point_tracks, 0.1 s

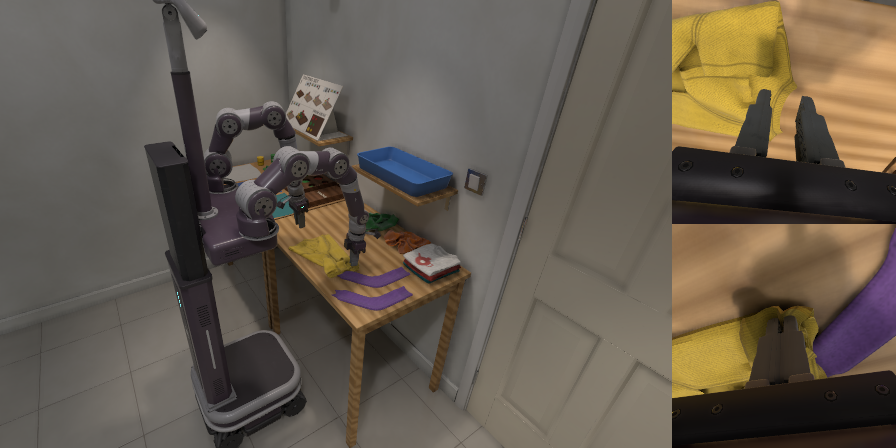R 74 161 1569, -7 87 49, 37 48 -80, 3. L -161 -3 1674, 5 84 54, -51 -44 73, 26. Base. Camera 951, 2 -86 -50
0: (355.3, 237.0, 1.510)
1: (351.5, 259.7, 1.578)
2: (353.8, 262.7, 1.559)
10: (296.5, 199.0, 1.609)
11: (297.0, 220.1, 1.691)
12: (301.6, 224.7, 1.657)
base: (0.000, 0.000, 0.000)

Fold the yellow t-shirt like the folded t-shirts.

0: (355.3, 237.0, 1.510)
1: (351.7, 259.9, 1.577)
2: (353.6, 262.6, 1.561)
10: (297.2, 199.2, 1.607)
11: (298.0, 220.3, 1.689)
12: (301.6, 225.2, 1.653)
